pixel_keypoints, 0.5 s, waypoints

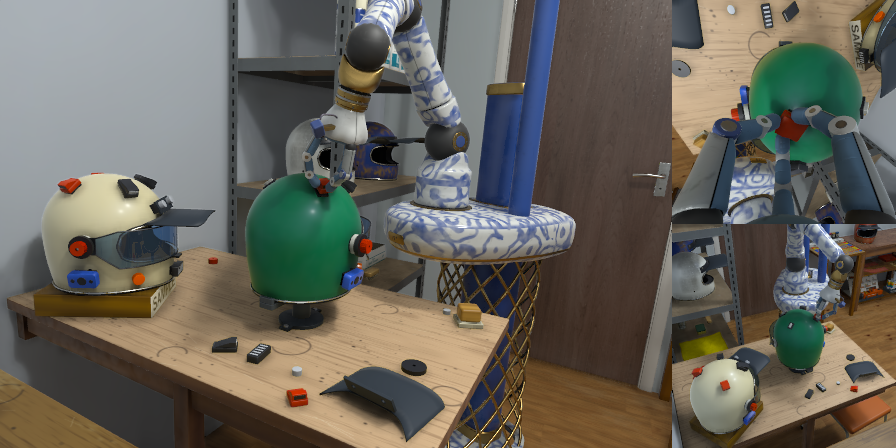R -16 -78 886, -28 86 42, -45 -51 74, 19, tips 0 -13 144, 19 8 146, -18 8 146. Base. Camera 429, 5 -98 -21

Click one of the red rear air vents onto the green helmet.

R511356505492447514487438501t500506497i479495490m520494491 B500500500
